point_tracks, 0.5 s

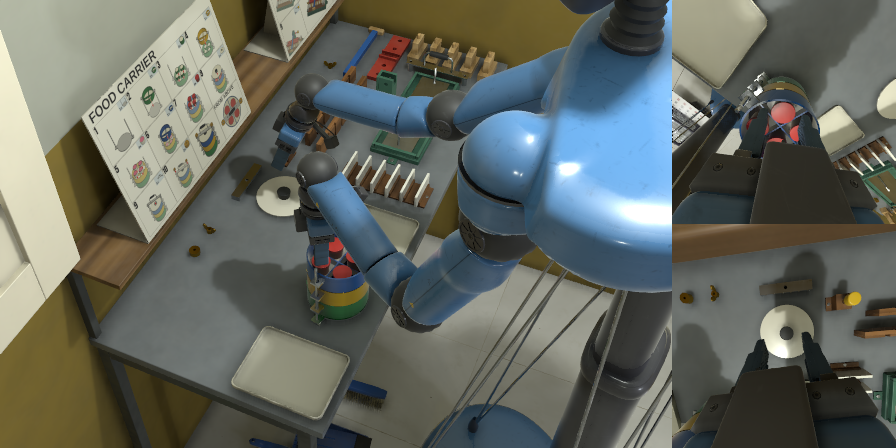R -122 -157 1957, -32 54 77, 33 -70 63, 50. L -35 52 1736, 0 67 74, -18 -73 66, 45. Base. Camera 2315, 0 -67 -74
0: (297.1, 121.6, 1.864)
1: (276.3, 164.7, 1.935)
2: (287.6, 145.0, 1.979)
10: (317.0, 208.6, 1.647)
11: (315.5, 236.8, 1.757)
12: (320.7, 260.6, 1.715)
base: (0.000, 0.000, 0.000)

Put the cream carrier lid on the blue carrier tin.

10: (292.9, 216.7, 1.614)
11: (298.4, 244.9, 1.725)
12: (292.1, 269.4, 1.683)
